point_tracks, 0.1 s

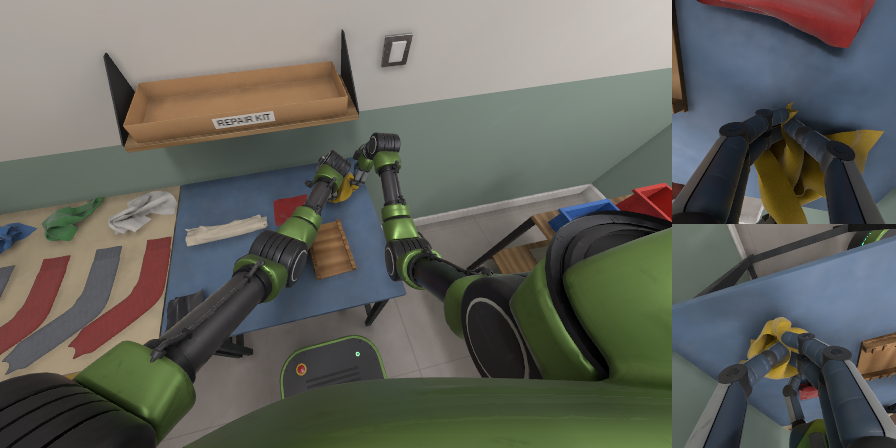R 72 -168 935, -30 55 78, 6 82 -56, 0, tips 0 -3 146, 12 6 147, -12 4 147. L -29 -108 949, 1 53 85, -41 -77 49, 0, tips 0 8 146, 12 -3 146, -12 -4 147. Base. Camera 1550, 0 -52 -85
0: (366.1, 155.6, 0.842)
1: (353.4, 177.7, 0.941)
2: (354.0, 181.4, 0.930)
3: (0.000, -0.003, 0.146)
4: (0.012, 0.006, 0.147)
5: (-0.012, 0.004, 0.147)
10: (326.4, 173.9, 0.848)
11: (326.5, 193.6, 0.954)
12: (328.5, 197.3, 0.944)
13: (0.000, 0.008, 0.146)
14: (0.012, -0.003, 0.146)
15: (-0.012, -0.004, 0.147)
base: (0.000, 0.000, 0.000)

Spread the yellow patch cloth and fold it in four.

3: (0.000, 0.025, 0.127)
4: (0.012, -0.017, 0.134)
5: (-0.012, -0.021, 0.133)
10: (326.1, 174.1, 0.847)
11: (326.3, 194.0, 0.953)
12: (328.3, 197.6, 0.943)
13: (0.000, -0.022, 0.127)
14: (0.012, 0.019, 0.134)
15: (-0.012, 0.021, 0.133)
